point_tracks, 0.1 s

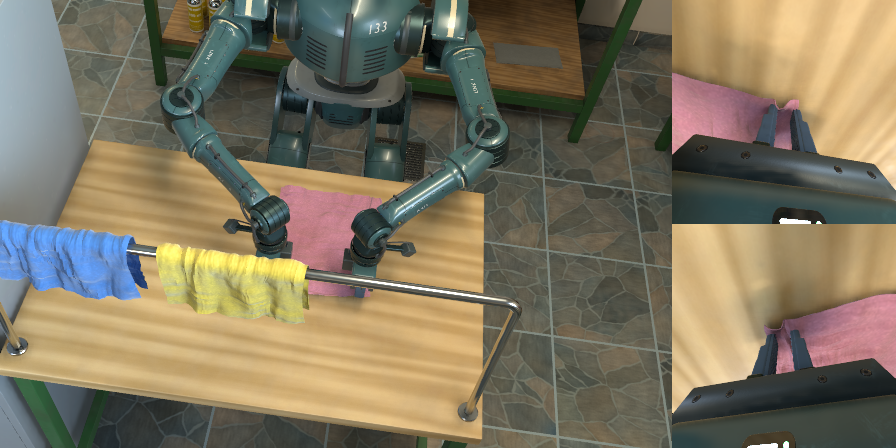R -141 111 1669, -7 61 79, 11 -78 62, 19. L 52 134 1669, -8 60 79, -12 78 -61, 19. Base. Camera 2210, 7 -61 -79
0: (269.0, 241.5, 1.575)
1: (267.3, 282.7, 1.657)
2: (270.3, 267.6, 1.682)
10: (365.4, 253.8, 1.573)
11: (358.5, 293.8, 1.657)
12: (360.3, 278.5, 1.680)
base: (0.000, 0.000, 0.000)

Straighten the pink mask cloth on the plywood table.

0: (269.0, 241.6, 1.580)
1: (267.4, 282.2, 1.663)
2: (270.3, 267.9, 1.686)
10: (365.2, 253.6, 1.577)
11: (358.7, 293.1, 1.661)
12: (360.4, 278.6, 1.684)
